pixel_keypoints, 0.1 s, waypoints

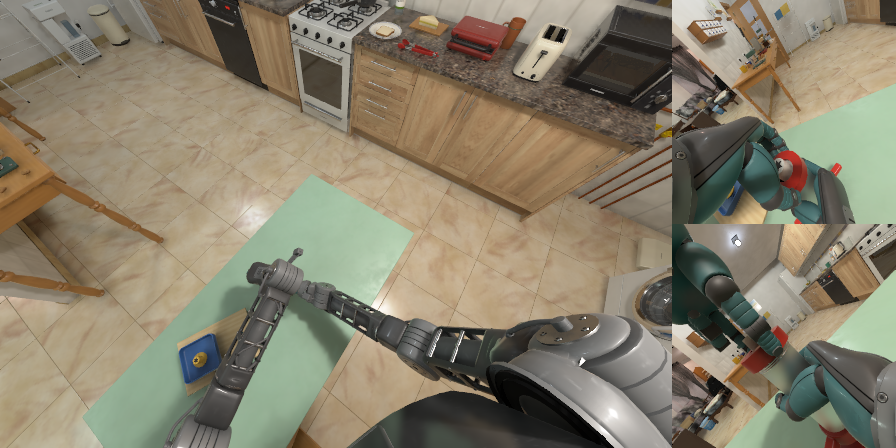R -258 226 804, -92 38 3, -34 -84 42, 0, tips 16 41 121, 21 60 122, 5 49 123, -12 56 119. L -221 177 743, 0 46 89, 95 28 -14, 51, tips 15 -14 124, 24 -80 125, 5 -80 125, -10 -41 58. Base. Camera 1740, 0 -44 -90

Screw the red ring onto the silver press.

R458573497428596498427588498t501522491i500493498m499494497r500497499 L422563500435590491430567508t504459488i498521496m500521494r500499499
